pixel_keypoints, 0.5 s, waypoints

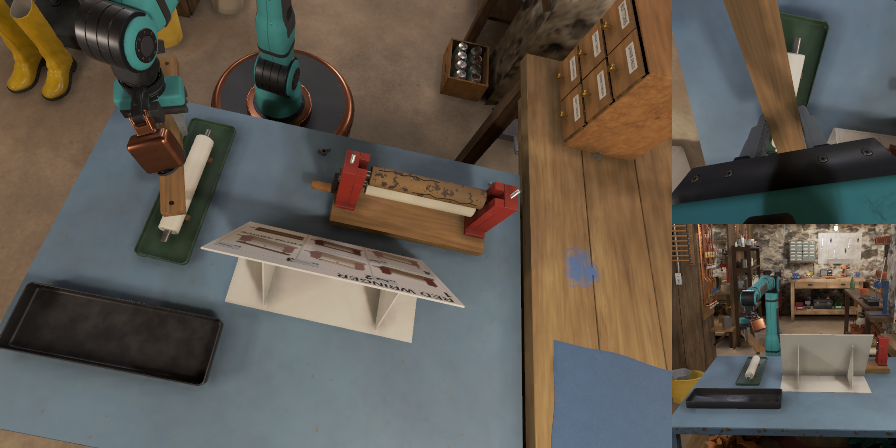R -340 -194 726, -10 36 93, 98 -14 16, 40. Camera 805, 10 -36 -93

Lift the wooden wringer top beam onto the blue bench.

R246351572272401567282403555
